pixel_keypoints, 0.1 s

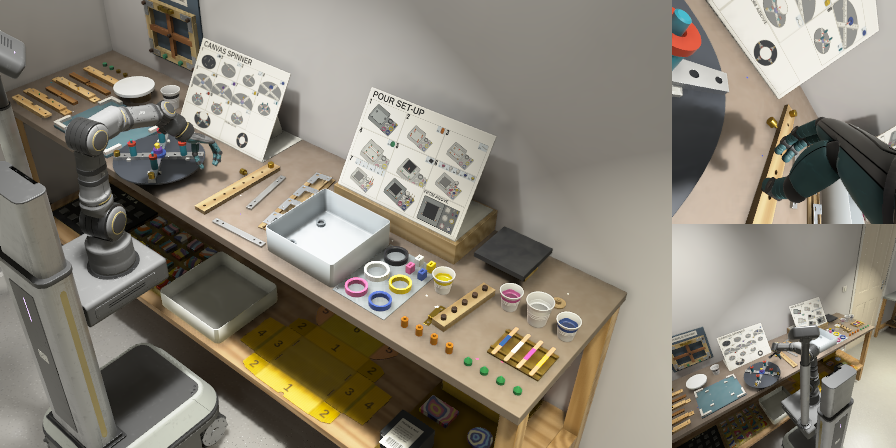R -394 -185 2404, 16 92 36, 86 -31 41, 30, tips 12 18 105, 20 61 105, 5 61 105. Base. Camera 2248, -1 -79 -61

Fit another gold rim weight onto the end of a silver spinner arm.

R377350515384408512395402512t500500500i500500500m500500500 B500500500
